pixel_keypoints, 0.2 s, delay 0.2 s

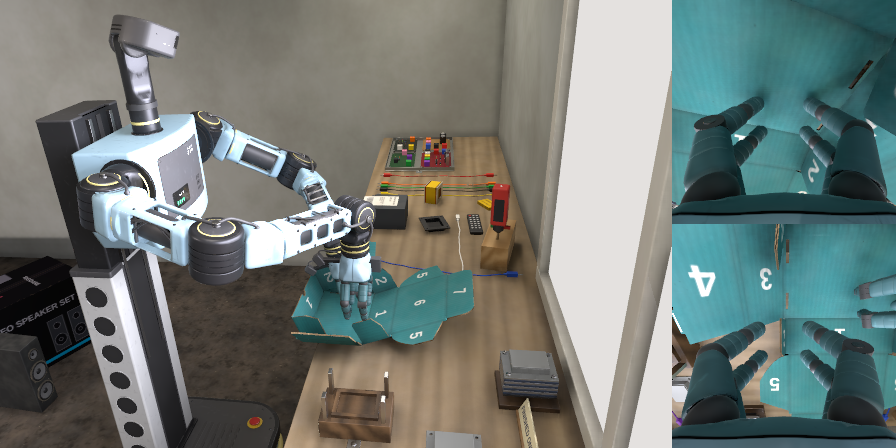R 47 179 1208, 5 90 42, 18 -43 89, 38, tips 18 -27 131, 19 27 131, -19 27 131, -19 -27 131. L 46 187 1386, 29 88 38, -6 -38 92, 40, tips 19 27 130, 19 -29 132, -19 -27 131, -19 26 131. Base. Camera 776, -6 -91 -42

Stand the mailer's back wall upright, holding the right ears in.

R521572512522655509526630513t500500500i500500500m500500500r500500500 L503555504517608500519623505t500500502i500501500m500500500r500500500 B500500500
